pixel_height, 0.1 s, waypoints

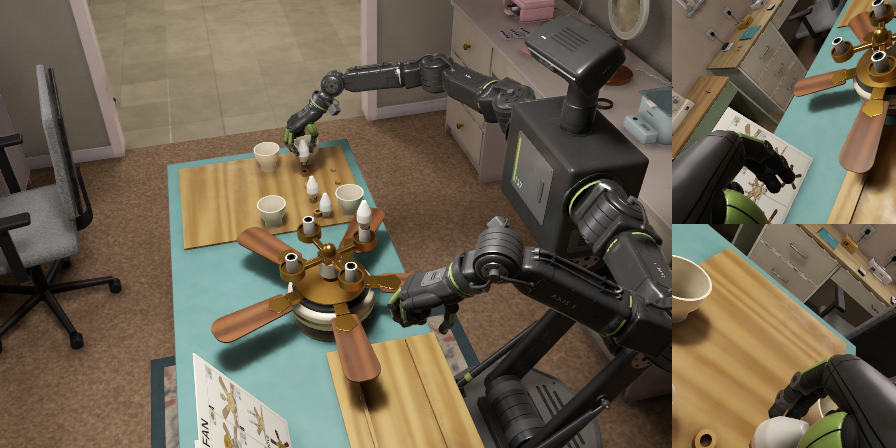R -140 1097 1714, 0 100 0, -98 0 -20, 26, tips 15 24 124, 24 65 125, 6 65 126, -10 40 59, -21 39 54. L 118 852 785, 0 100 0, 92 0 -39, 49, tips 15 -15 124, 24 -78 125, 6 -79 126, -9 -40 66, -22 -39 60. Base. Camera 1220, -2 63 78, 100 4 0

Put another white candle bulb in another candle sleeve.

R302151182500466500485t501522494i499490497m499488495r499502497l500501498 L424321368500500500501t500501500i500500500m500499500r500500500l501501499 B500500500
